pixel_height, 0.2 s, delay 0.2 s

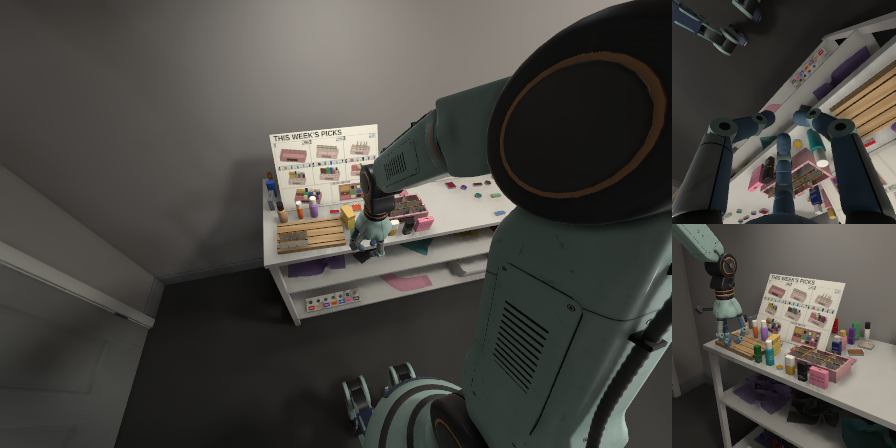R 97 549 369, 1 100 1, -41 0 91, 25, tips 0 -20 147, 18 10 147, -17 10 146. Base. Camera 693, 0 77 64, 100 0 0

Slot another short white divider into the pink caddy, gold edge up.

R361261143499530501501t500500500i500500500m500500500
